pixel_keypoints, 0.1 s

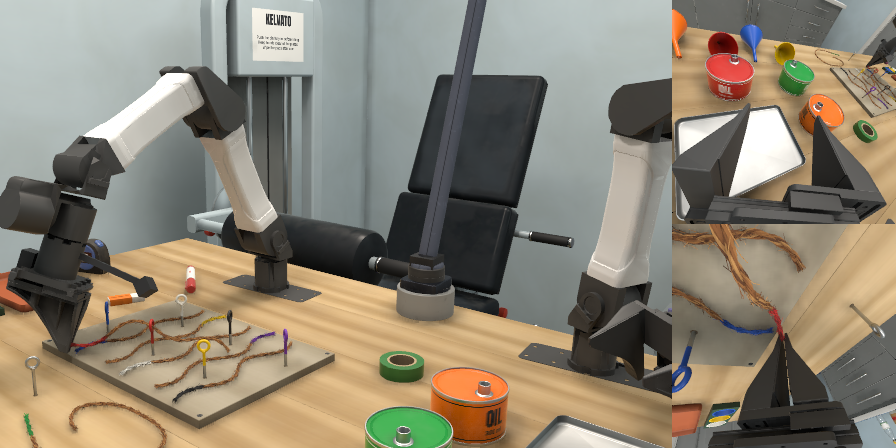R -380 169 944, -31 95 2, 4 4 -100, 3. L 301 140 700, -91 35 -24, -36 -36 86, 75. Camera 1208, 1 -98 -22

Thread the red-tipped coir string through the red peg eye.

R257557500234676498229679502
